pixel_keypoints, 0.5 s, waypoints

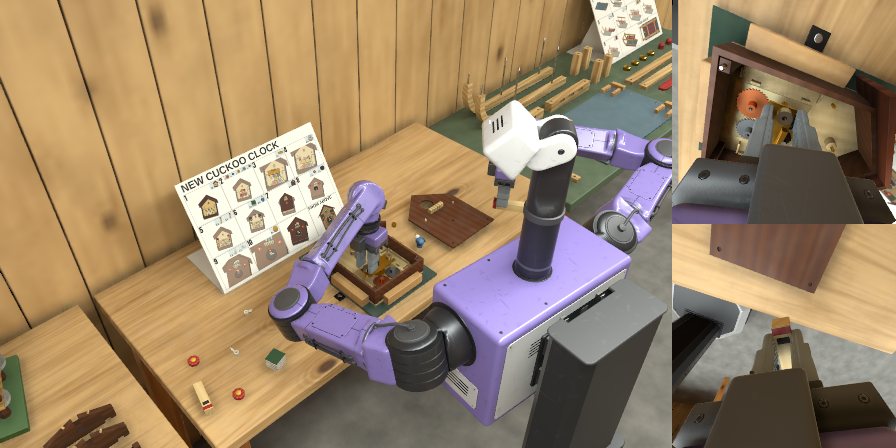R 432 -64 1677, 5 76 64, 32 -62 71, 19. L 77 101 1618, 5 77 64, -78 -37 50, 26. Base. Camera 2031, -5 -77 -64

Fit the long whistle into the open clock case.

R670405500665465504666458496 L528504500522565487536552514 B500500500
